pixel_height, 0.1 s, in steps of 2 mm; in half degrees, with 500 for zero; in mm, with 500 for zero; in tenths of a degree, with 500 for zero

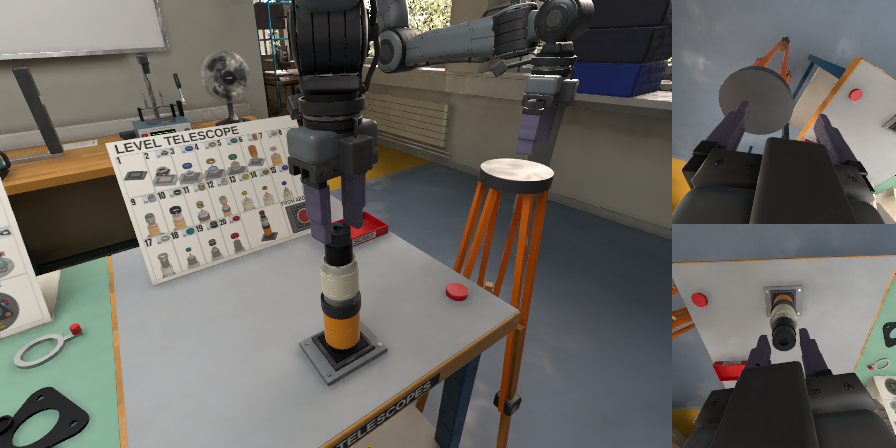R -6 204 372, 0 100 0, -75 0 -66, 43. L 383 194 663, 0 100 0, -68 0 -74, 94. Base. Camera 1272, -2 48 88, 100 4 0

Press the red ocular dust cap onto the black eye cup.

R345204546500500500500 L533141539
